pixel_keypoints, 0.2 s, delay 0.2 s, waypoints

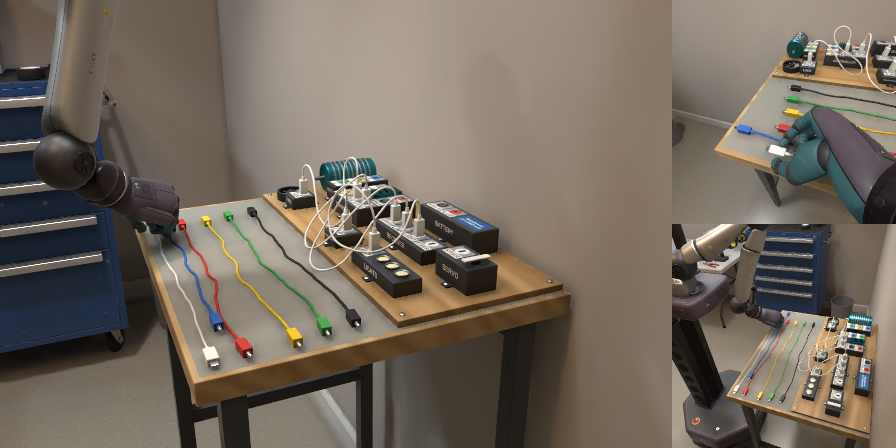R -305 1 1048, -22 55 80, 92 -15 36, 8, tips 15 30 124, 15 64 125, 6 43 74, -10 40 66, -21 39 59. Base. Camera 1190, -2 -94 -34

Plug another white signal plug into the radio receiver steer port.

R316438502310504502323501501t500501500i501499500m500500499r500500500l501500500 B500500500
